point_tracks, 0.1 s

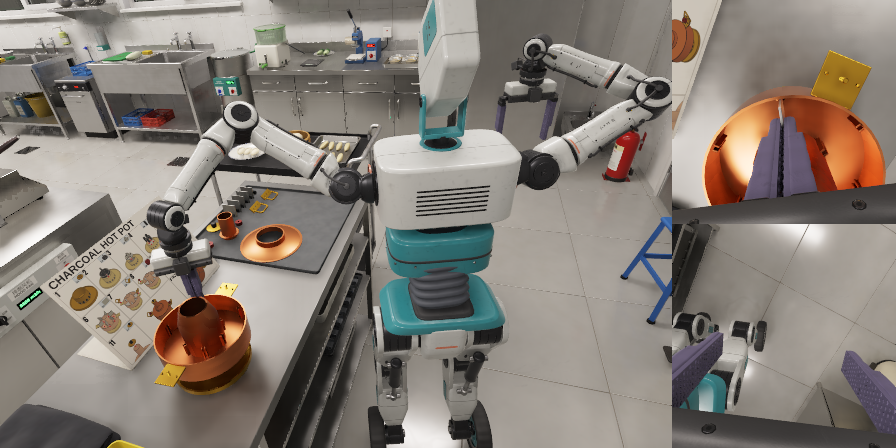R 569 -269 1237, 8 82 57, 100 -8 -2, 128. L -350 193 1024, 8 82 57, 96 -22 17, 2. Base. Camera 859, -8 -82 -57
0: (527.0, 97.2, 1.169)
1: (495.4, 138.1, 1.239)
2: (543.7, 133.9, 1.236)
10: (184.0, 263.0, 0.956)
11: (202.3, 297.6, 1.026)
12: (193.6, 299.7, 1.022)
base: (0.000, 0.000, 0.000)

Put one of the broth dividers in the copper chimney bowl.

10: (184.7, 264.9, 0.959)
11: (202.6, 299.4, 1.029)
12: (194.6, 301.3, 1.026)
